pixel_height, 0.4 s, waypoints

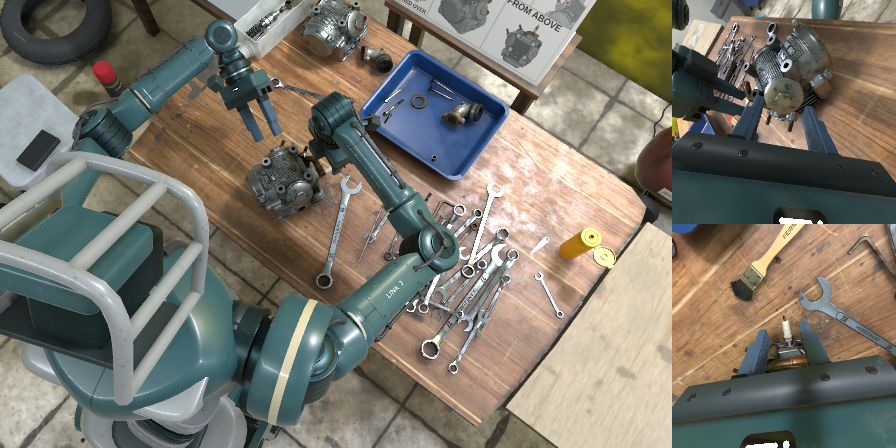R 5 1030 486, -1 100 3, 50 3 -87, 40. L -132 993 533, 41 55 -73, -72 69 11, 50. Base. Camera 1098, 1 95 31, 100 -2 0

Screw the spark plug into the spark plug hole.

R332142149500500500500 L256107156500500500500 B500500500
